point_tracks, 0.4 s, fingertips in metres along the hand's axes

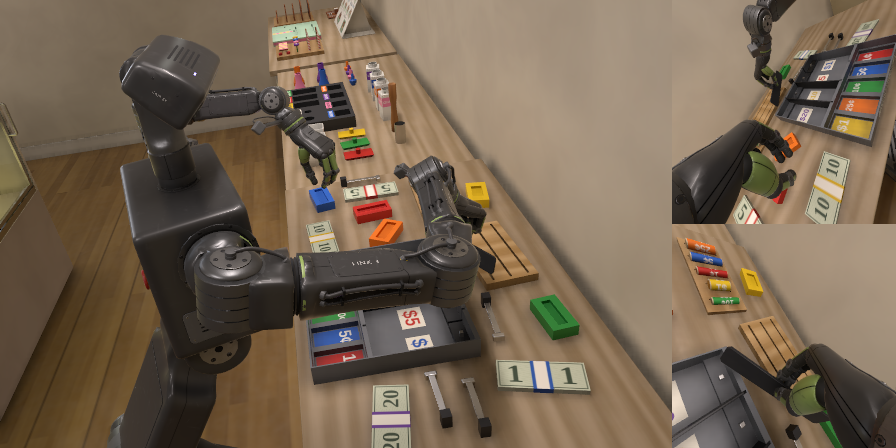R 269 36 1277, 8 87 49, 81 -34 48, 0, tips 15 41 123, 23 53 125, 7 53 125, -10 42 56, -22 42 51. L -39 -106 1427, 13 84 53, -86 -17 48, 16, tips 15 -31 124, 24 -63 125, 6 -63 125, -10 -41 66, -21 -39 60. Base. Camera 847, -12 -84 -53
0: (458.9, 190.8, 1.218)
1: (454.0, 241.2, 1.273)
2: (460.5, 237.9, 1.282)
3 thumb: (0.015, 0.041, 0.123)
4 index: (0.023, 0.053, 0.125)
5 middle: (0.007, 0.053, 0.125)
6 ring: (-0.010, 0.042, 0.056)
7 little: (-0.022, 0.042, 0.051)
10: (311.8, 135.1, 1.364)
11: (312.7, 179.0, 1.436)
12: (325.3, 181.0, 1.419)
13 thumb: (0.015, -0.031, 0.124)
14 index: (0.024, -0.063, 0.125)
15 middle: (0.006, -0.063, 0.125)
16 ring: (-0.010, -0.041, 0.066)
17 little: (-0.021, -0.039, 0.060)
base: (0.000, 0.000, 0.000)

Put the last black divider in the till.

0: (449.0, 201.4, 1.198)
1: (443.4, 255.0, 1.240)
2: (447.8, 251.6, 1.254)
3 thumb: (0.021, 0.080, 0.098)
4 index: (0.018, 0.030, 0.113)
5 middle: (0.004, 0.031, 0.111)
7 little: (-0.021, 0.041, 0.051)
10: (311.9, 135.1, 1.364)
11: (312.7, 179.1, 1.436)
12: (325.3, 181.1, 1.419)
13 thumb: (0.014, -0.031, 0.124)
